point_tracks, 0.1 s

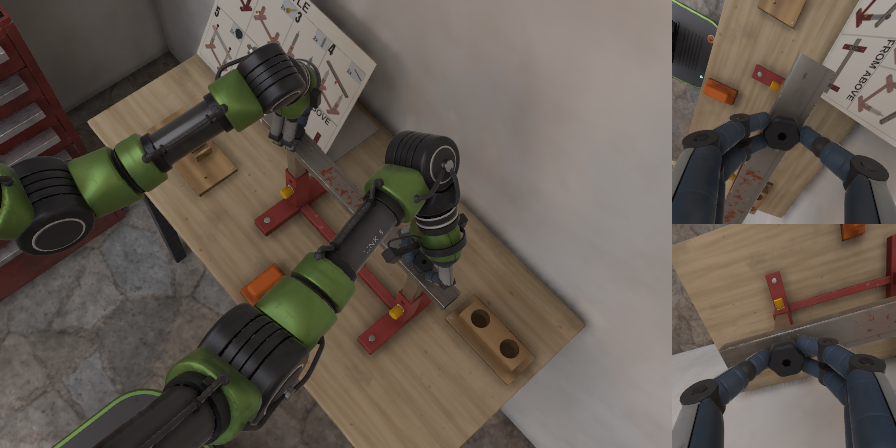R 139 63 1064, -4 40 91, -50 -80 33, 25, tips 0 -21 144, 12 20 146, -12 22 146. L -69 -161 1156, -5 42 90, 46 -79 40, 25, tips 0 21 144, 12 -21 146, -12 -20 146. Base. Camera 1270, 4 -41 -91
0: (436.6, 233.5, 0.955)
1: (430.7, 274.5, 1.057)
2: (415.3, 251.4, 1.072)
3: (0.000, -0.021, 0.144)
4: (0.012, 0.020, 0.146)
5: (-0.012, 0.022, 0.146)
10: (294.9, 86.8, 1.048)
11: (301.2, 119.7, 1.165)
12: (288.5, 138.9, 1.147)
13: (0.000, 0.021, 0.144)
14: (0.012, -0.021, 0.146)
15: (-0.012, -0.020, 0.146)
base: (0.000, 0.000, 0.000)

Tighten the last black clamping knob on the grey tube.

0: (436.9, 232.9, 0.953)
1: (426.3, 272.3, 1.056)
2: (420.4, 255.1, 1.068)
3: (0.000, -0.004, 0.138)
4: (0.012, 0.008, 0.142)
5: (-0.012, 0.007, 0.141)
10: (294.5, 86.7, 1.047)
11: (301.5, 123.0, 1.161)
12: (289.3, 133.7, 1.151)
13: (0.000, 0.005, 0.138)
14: (0.012, -0.006, 0.141)
15: (-0.012, -0.007, 0.141)
